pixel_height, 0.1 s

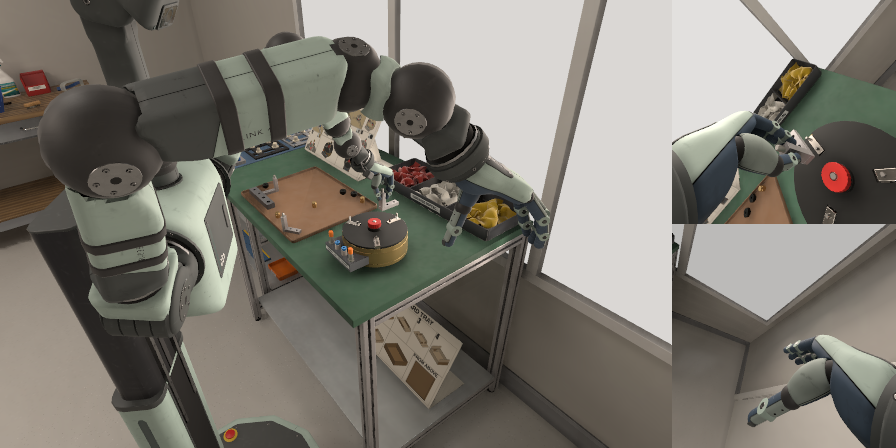R 165 304 425, 0 100 0, 100 0 6, 81, tips 13 -10 103, 18 89 104, 3 89 105, -11 90 102. L 87 588 1042, 0 100 0, -85 0 -53, 7, tips 13 -29 104, 20 -50 105, 5 -49 105, -8 -36 47. Base. Camera 762, -4 54 84, 100 7 0

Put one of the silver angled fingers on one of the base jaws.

R488234458 L383200158500502499493t501488496i499505499m500505498r500500500 B500500500
